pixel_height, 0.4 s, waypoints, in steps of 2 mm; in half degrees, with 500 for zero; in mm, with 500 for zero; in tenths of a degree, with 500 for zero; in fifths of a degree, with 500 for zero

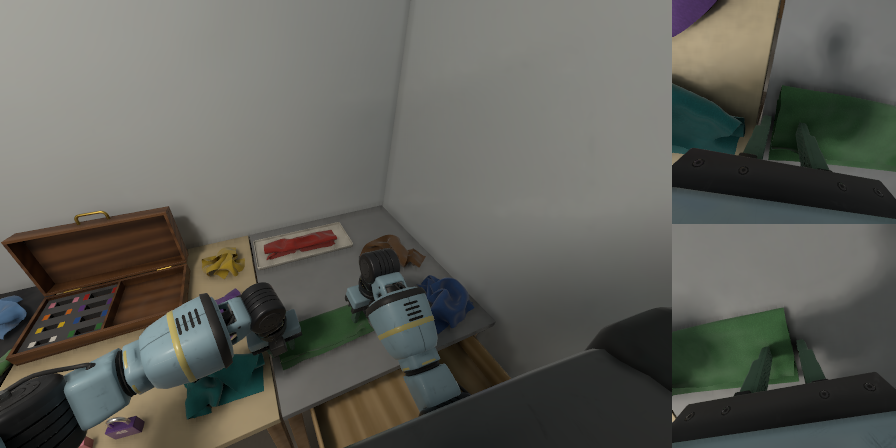R 73 621 399, -12 99 4, 91 9 40, 36. L -133 623 310, 4 99 12, 92 -8 38, 36. Base. Head -17 37. Camera 1458, 0 60 80, 100 0 0

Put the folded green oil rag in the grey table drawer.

R361315416 L282348415500500500499 B500500500
